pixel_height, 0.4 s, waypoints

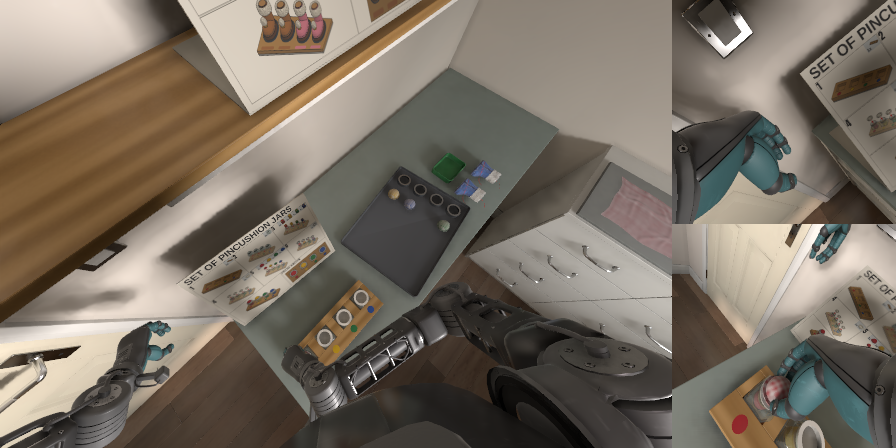R -101 771 -138, 11 99 -4, -90 12 41, 34, tips 15 21 124, 24 71 125, 7 70 125, -10 43 56. L -449 663 -69, -2 100 0, 58 1 -82, 29, tips 15 -25 124, 24 -69 125, 6 -69 126, -10 -40 66. Base. Head -19 69. Camera 871, 0 93 36, 100 0 0

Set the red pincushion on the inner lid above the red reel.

R302360096505500512485t501512498i499495499m500493498r500499500 L165338209500500500501t500500500i500500501m500500500r500500500 B500500499 E500500
